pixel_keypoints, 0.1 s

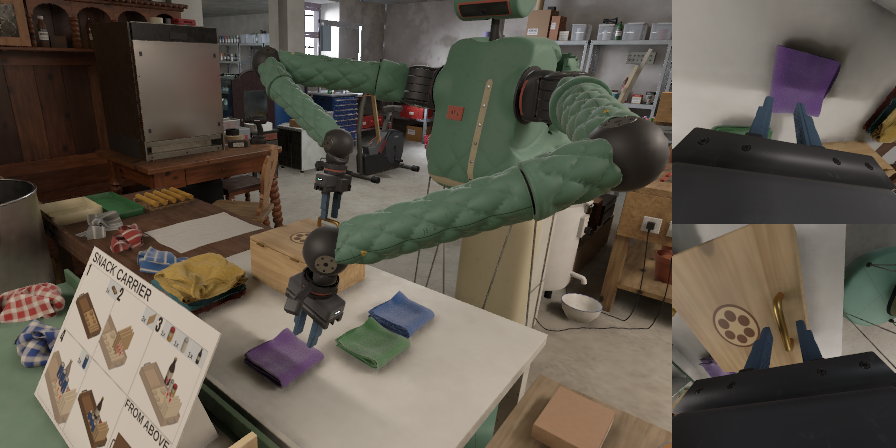R -20 -28 1329, -13 96 23, 67 -9 74, 34. L -61 221 893, -22 83 51, -71 -50 50, 30. Camera 616, 2 -94 -35

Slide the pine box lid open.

R497436503485495503497493503 L481596499
